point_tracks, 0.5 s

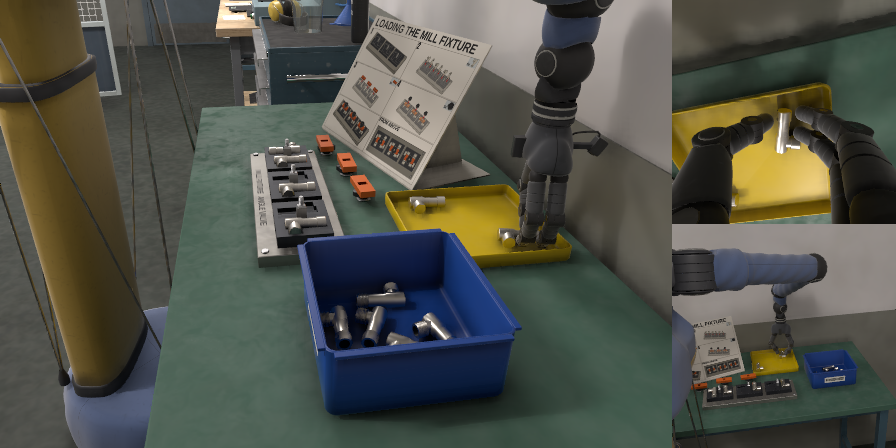R 313 6 890, -1 88 48, -10 48 -87, 27, tips 0 -25 177, 15 24 178, -15 24 178. Base. Camera 456, 0 -88 -47
0: (543.6, 157.0, 0.833)
1: (526.6, 219.8, 0.911)
2: (532.7, 234.0, 0.870)
3: (0.000, -0.025, 0.177)
4: (0.015, 0.024, 0.178)
5: (-0.015, 0.024, 0.178)
base: (0.000, 0.000, 0.000)

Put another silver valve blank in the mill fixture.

0: (543.4, 159.0, 0.834)
1: (526.4, 221.6, 0.912)
2: (532.5, 235.7, 0.871)
5: (-0.015, 0.023, 0.178)
